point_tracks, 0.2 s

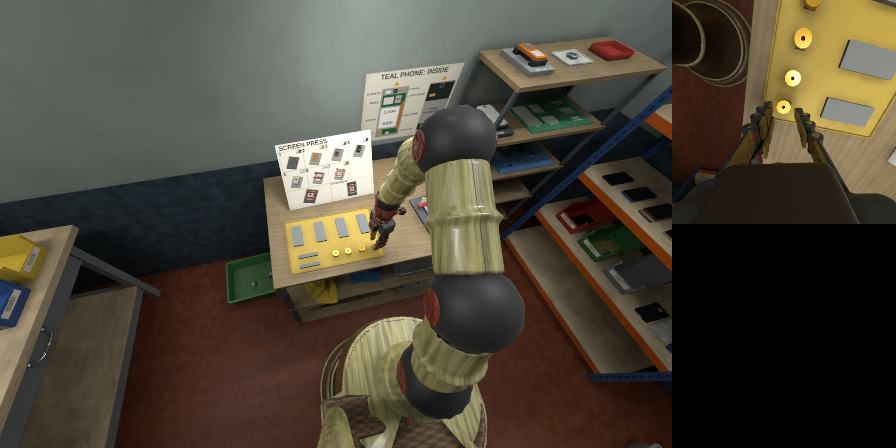R 165 69 1016, 0 53 85, -46 -75 47, 34. Base. Camera 966, 0 -54 -84
0: (379.9, 224.3, 0.914)
1: (379.0, 245.2, 1.003)
2: (371.8, 234.8, 1.028)
base: (0.000, 0.000, 0.000)

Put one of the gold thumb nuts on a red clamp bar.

0: (379.2, 226.3, 0.925)
1: (378.4, 246.8, 1.014)
2: (371.2, 236.4, 1.040)
